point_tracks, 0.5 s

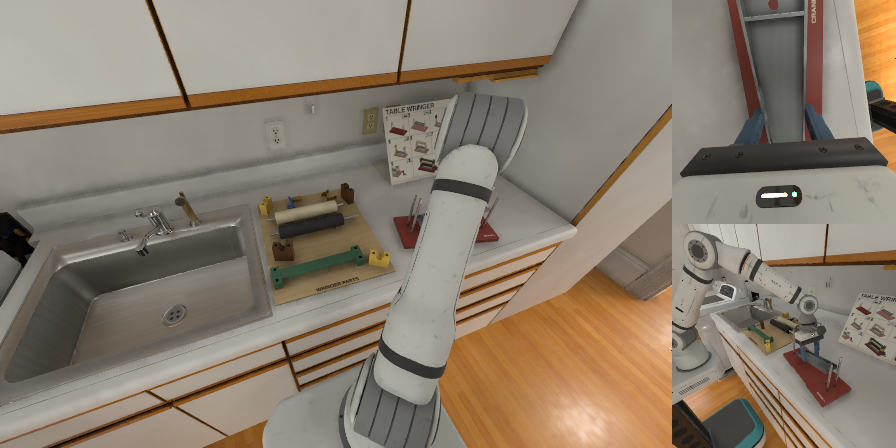R 360 -35 854, 19 70 69, 11 68 -72, 55. Base. Camera 649, 0 -72 -69
0: (450.1, 182.5, 0.771)
1: (441.2, 205.0, 0.881)
2: (450.8, 220.1, 0.827)
base: (0.000, 0.000, 0.000)

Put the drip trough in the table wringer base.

0: (457.0, 188.4, 0.790)
1: (438.2, 211.4, 0.895)
2: (446.2, 224.8, 0.848)
